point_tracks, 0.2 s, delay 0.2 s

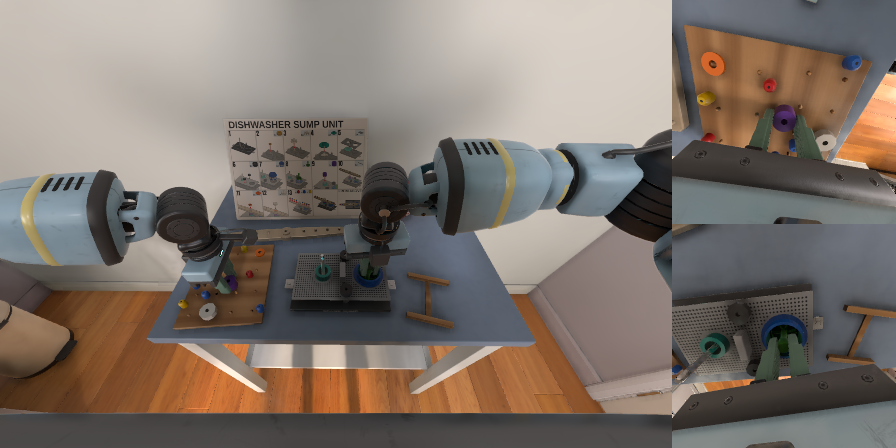R 72 97 486, -1 69 72, 99 -7 8, 14. L -247 130 513, 0 70 72, 0 72 -70, 29. Base. Head 0 46. Camera 488, 0 -69 -72
0: (375.8, 230.7, 0.399)
1: (360.5, 268.3, 0.485)
2: (375.8, 266.9, 0.487)
10: (205.0, 247.6, 0.426)
11: (223.2, 289.9, 0.495)
12: (230.3, 270.7, 0.530)
base: (0.000, 0.000, 0.000)
head: (0.001, 0.803)

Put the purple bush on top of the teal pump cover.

0: (375.8, 230.7, 0.399)
1: (357.2, 268.6, 0.484)
2: (379.2, 266.6, 0.488)
10: (205.0, 247.5, 0.426)
11: (223.8, 288.2, 0.498)
12: (229.8, 272.1, 0.527)
head: (0.000, 0.802)
